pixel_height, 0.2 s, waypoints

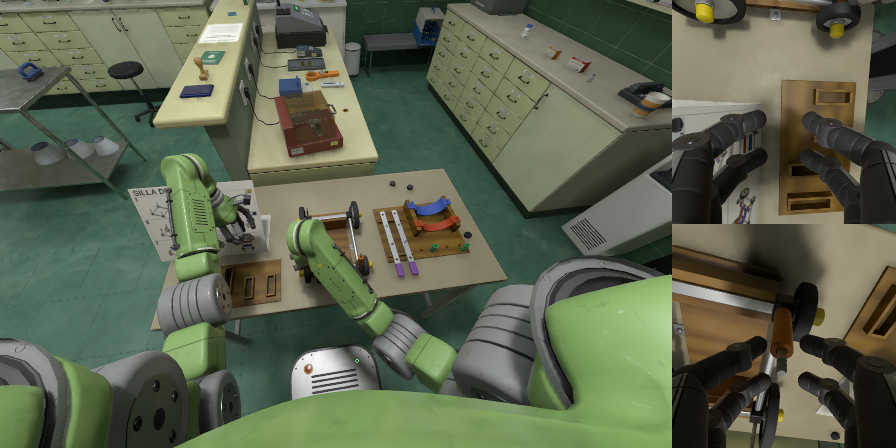R -85 670 312, -9 96 25, -92 2 -39, 26, tips 18 -21 146, 18 21 146, -18 20 146, -18 -20 146. L -286 611 375, 26 96 -7, 14 -11 -98, 29, tips 18 22 146, 18 -23 147, -18 -22 146, -18 23 147. Base. Head -8 56. Camera 793, 0 83 56, 100 0 0

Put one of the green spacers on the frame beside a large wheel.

R308257130500500500501t500500500i500500500m500501500r500499500 L245232183500500500501t500500500i500500500m500500500r500500501 B500500500 E500500
